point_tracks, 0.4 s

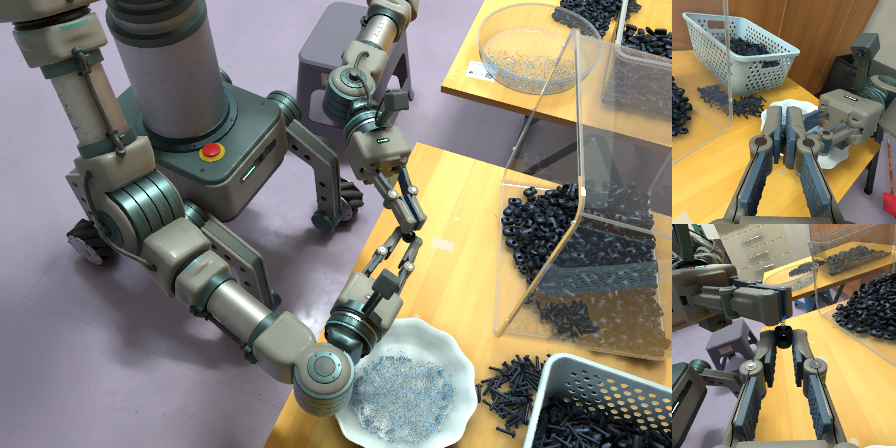R 90 27 864, 48 -69 54, 85 52 -8, 14. L 97 -8 845, 36 82 -45, -91 20 -37, 3. Camera 841, -3 -59 -81
0: (361.3, 313.3, 0.800)
1: (391.7, 236.9, 0.866)
2: (413.7, 250.3, 0.863)
10: (374.0, 146.2, 0.899)
11: (402.3, 218.8, 0.841)
12: (418.0, 215.2, 0.849)

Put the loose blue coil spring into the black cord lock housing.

0: (361.3, 313.2, 0.800)
1: (396.2, 239.6, 0.865)
2: (409.2, 247.5, 0.863)
10: (373.3, 148.2, 0.904)
11: (402.6, 220.3, 0.846)
12: (415.9, 217.2, 0.854)
